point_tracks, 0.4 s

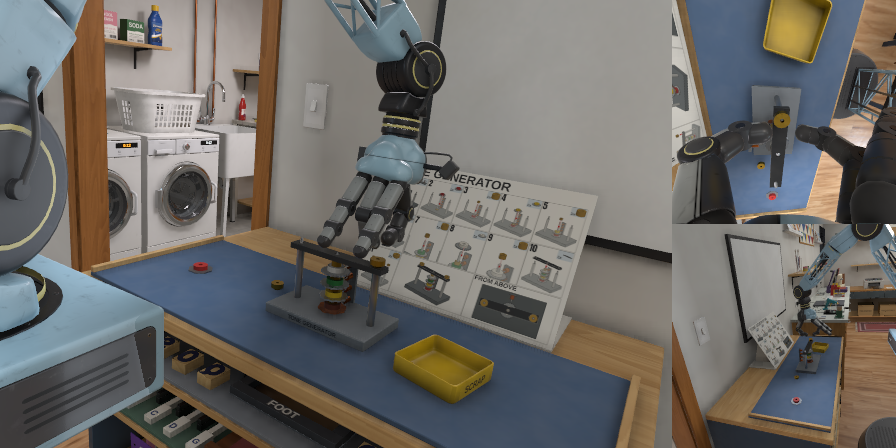R 72 33 816, -16 98 15, -53 5 -85, 27, tips 0 -27 158, 30 123 159, 0 24 161, -30 123 159. Camera 411, 9 -96 -26
0: (391.9, 170.5, 0.798)
1: (385.6, 242.3, 0.836)
2: (372.4, 244.7, 0.796)
3: (0.000, -0.027, 0.158)
4: (0.030, 0.123, 0.159)
5: (0.000, 0.024, 0.161)
6: (-0.030, 0.123, 0.159)

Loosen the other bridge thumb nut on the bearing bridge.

0: (391.8, 178.0, 0.800)
1: (386.1, 249.4, 0.838)
2: (369.9, 251.3, 0.801)
3: (0.000, -0.026, 0.158)
4: (0.030, 0.124, 0.158)
6: (-0.030, 0.125, 0.156)
